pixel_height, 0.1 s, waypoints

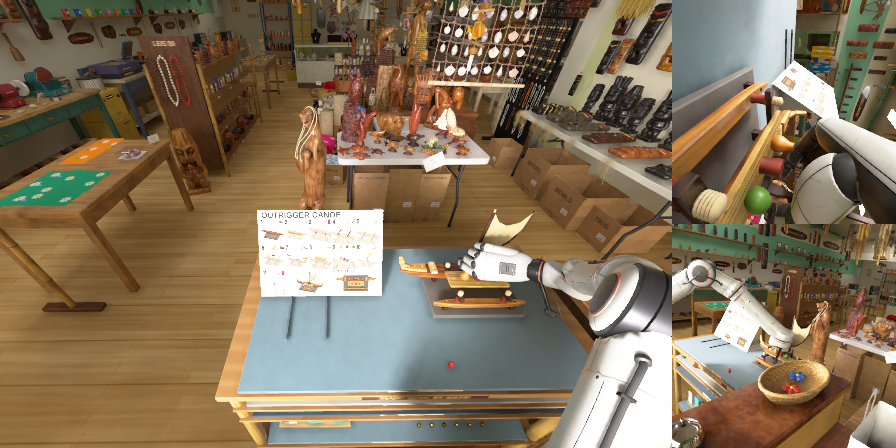R 459 671 643, -2 54 84, -100 -4 0, 26, tips 21 32 177, 22 97 178, 9 62 96, -15 58 86, -31 57 78. Base. Camera 804, 0 62 78, 100 0 0

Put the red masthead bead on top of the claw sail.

R470260133500500499501t500500500i499503500m499500508r500499506l500500502 B500500500
